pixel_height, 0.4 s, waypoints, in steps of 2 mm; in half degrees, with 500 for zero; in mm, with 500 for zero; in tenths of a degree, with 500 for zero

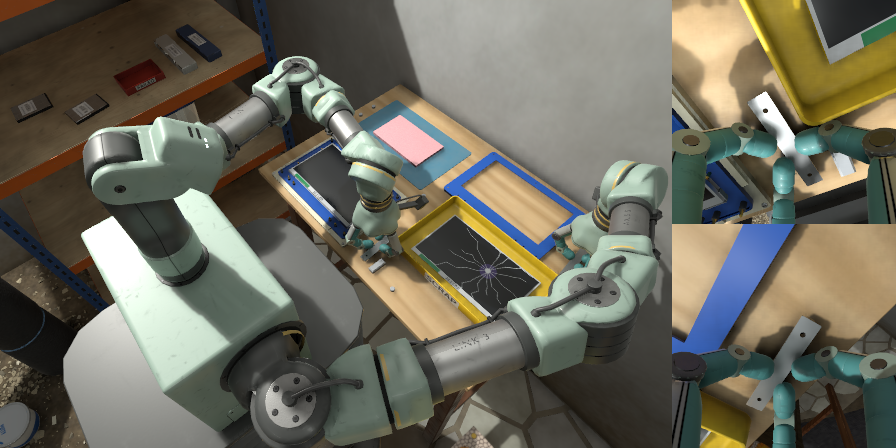R 421 819 458, -1 100 1, 69 1 -72, 17, tips 0 -18 132, 13 8 131, -14 8 131. L 26 820 521, 1 100 -1, 66 -2 -75, 16, tips 0 18 132, 13 -8 132, -13 -8 132. Base. Camera 1644, -6 82 58, 100 8 0

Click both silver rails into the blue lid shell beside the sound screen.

R576260416500500500485t500503499i498498498m502498499 L376242415500500500485t500498499i497502498m502501498 B500500500
